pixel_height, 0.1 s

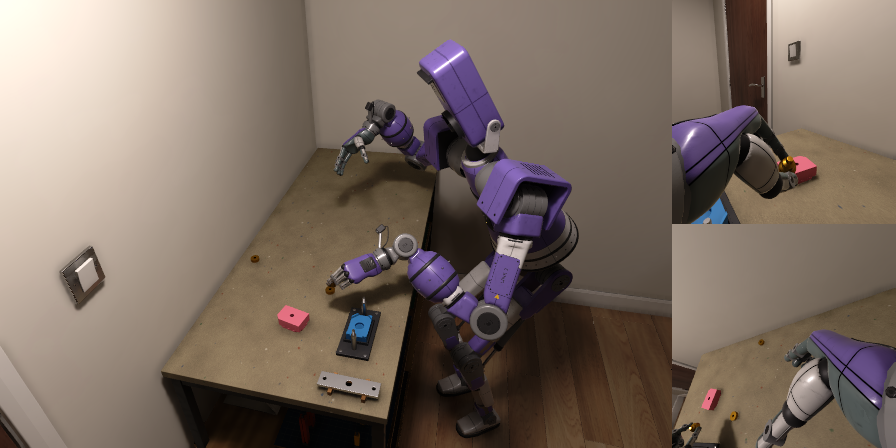R 16 709 1410, -10 51 -86, -84 42 35, 96, tips 15 -12 123, 21 106 124, 4 106 125, -13 107 122. L -51 864 1000, -70 69 16, 56 40 72, 9, tips 15 -29 124, 15 -61 125, 6 -45 63, -10 -43 56. Base. Camera 975, -3 56 83, 100 5 0

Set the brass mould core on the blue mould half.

R350164267500500500500 L344291115518497490491t504469487i506530486m500501501r500500500 B500500500
